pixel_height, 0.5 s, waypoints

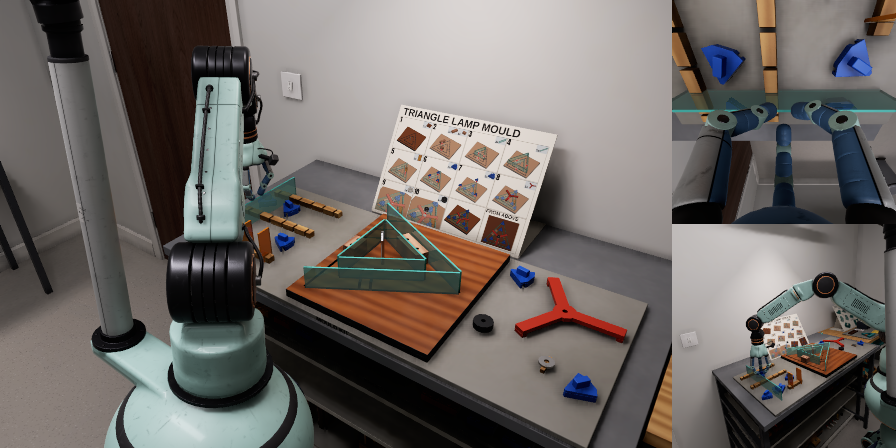R -249 654 1260, 0 100 0, -93 0 -38, 19, tips 0 -18 146, 15 9 146, -16 9 147. Base. Camera 756, -2 52 86, 100 5 0

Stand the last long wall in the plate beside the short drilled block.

R254199077500500500499i500500500m500500500 B500500500
